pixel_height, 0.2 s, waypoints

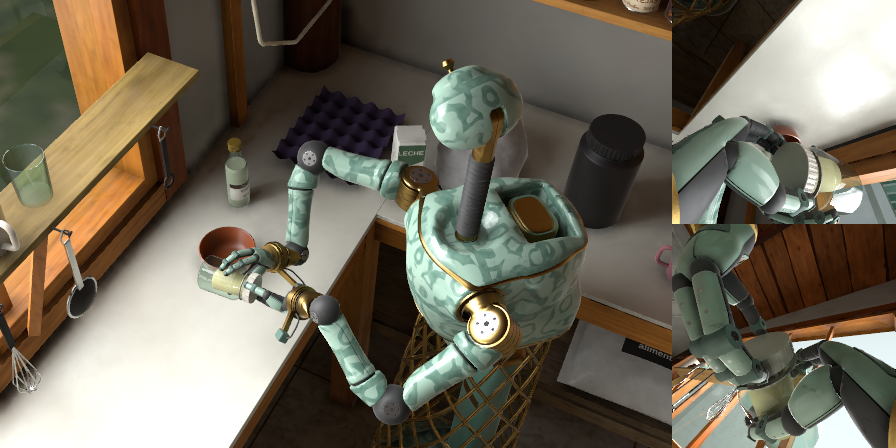R -170 1394 1081, -75 12 -65, -5 -99 -11, 64, tips 14 0 105, 18 76 106, 3 77 106. L -121 1396 1057, -89 -1 46, -20 -89 -41, 53, tips 12 -6 105, 18 -71 105, 3 -72 105. Camera 1609, 2 75 66, 100 -3 0

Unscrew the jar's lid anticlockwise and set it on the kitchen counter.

R228279217500500500485t503541494i499478499m500489499 L254290213545501475485t502461490i498523496m500513498
